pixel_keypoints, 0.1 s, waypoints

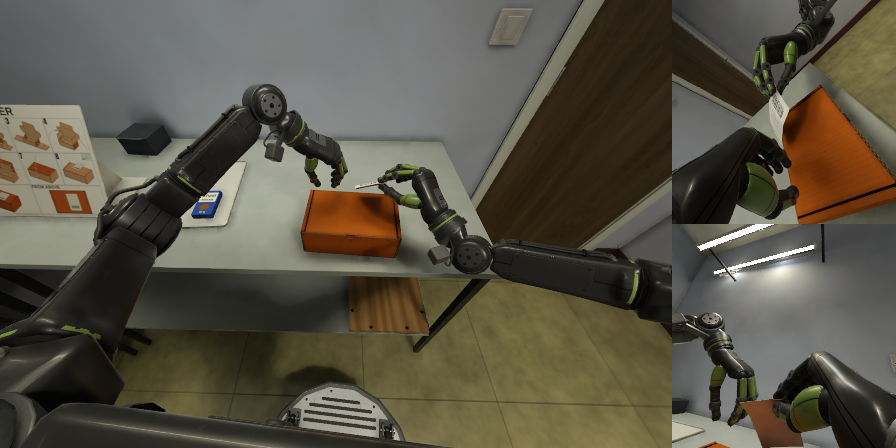R 106 -91 528, -73 -26 64, 6 -95 -31, 0, tips 15 39 124, 20 51 125, 4 52 126, -12 56 121, -27 50 109. L -25 -104 598, 0 55 84, -100 6 -4, 24, tips 15 -27 124, 21 -66 126, 4 -66 125, -13 -67 121, -28 -69 109. Base. Head 6 49. Camera 1348, 0 -66 -75

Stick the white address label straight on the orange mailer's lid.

R594451513541443508542430508t501504499i500497499m500499499l500500500 L487376501478437501499436501t500501501i500500500m500500500r500500500l500500500 B500500500
